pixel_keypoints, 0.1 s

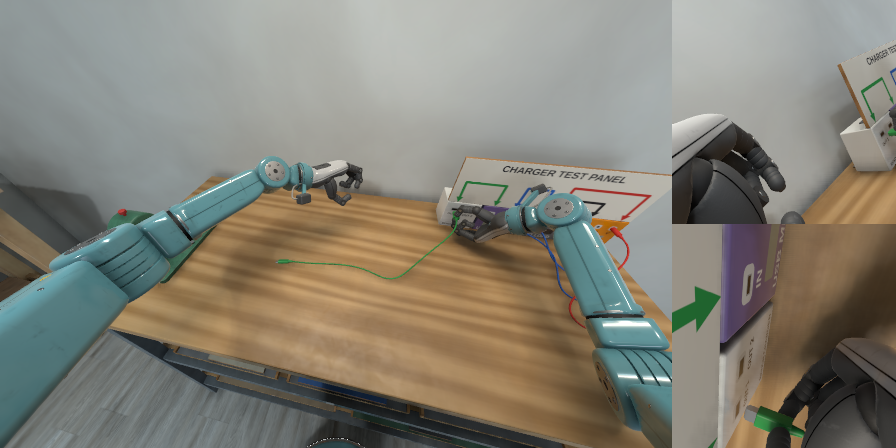R 319 -20 620, -73 -39 56, 4 79 61, 0, tips 18 35 106, 19 54 108, 6 45 64. L 49 -80 589, 60 52 61, -59 80 -9, 11, tips 17 -28 107, 18 -65 108, 6 -44 74. Base. Head 0 43. Camera 471, 0 -73 -68

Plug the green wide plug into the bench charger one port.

R661513507t500504499i501495497m500500500 L489407500513462499522444500t500500500i500500500m499500500 B500500500
